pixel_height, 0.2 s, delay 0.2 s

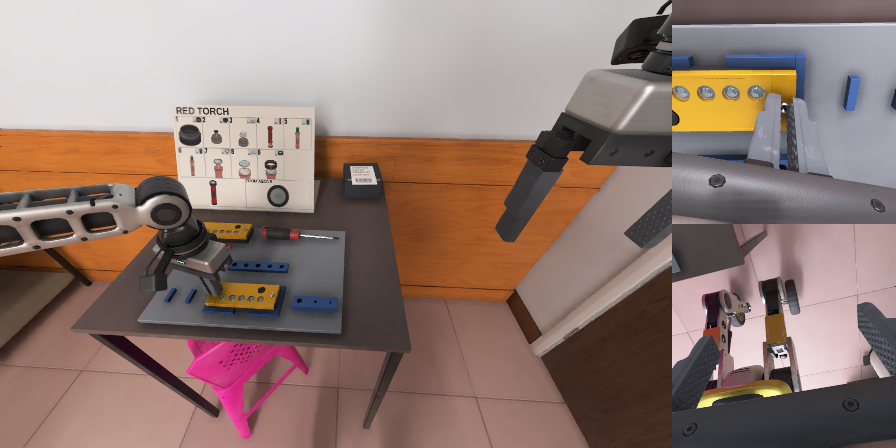R 221 147 163, 0 100 0, 100 0 -6, 110. L -246 410 277, 0 100 0, -96 0 29, 7. Base. Camera 461, 0 66 75, 100 0 0

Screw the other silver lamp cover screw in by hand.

L212287051500527500515 B500500500
